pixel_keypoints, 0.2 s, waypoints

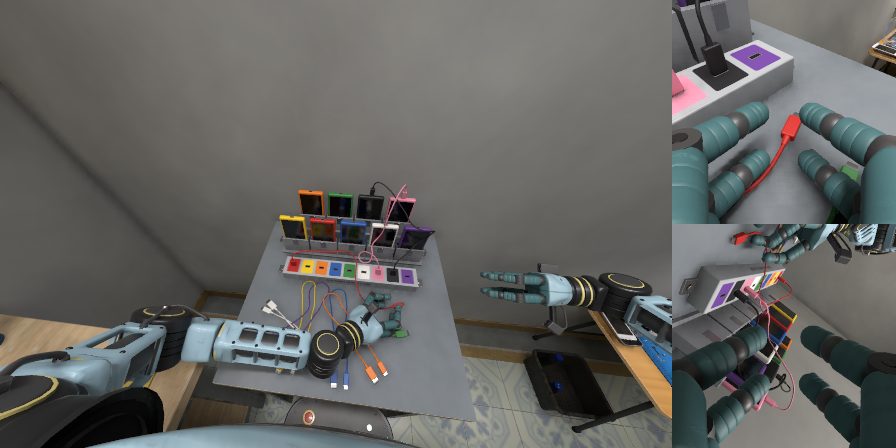R 352 137 510, -95 -2 30, -29 -11 -95, 21, tips 19 -19 131, 19 19 131, -19 18 131, -19 -18 131. L 141 221 594, 74 -18 65, 61 59 -53, 19, tips 19 17 131, 19 -17 131, -19 -18 131, -19 18 131. Base. Camera 619, 0 -67 -75

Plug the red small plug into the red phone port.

R718596500649586494655590507m500500500r500500501 L524650492561629489549608497t500500500i500499500m500500500r500500500
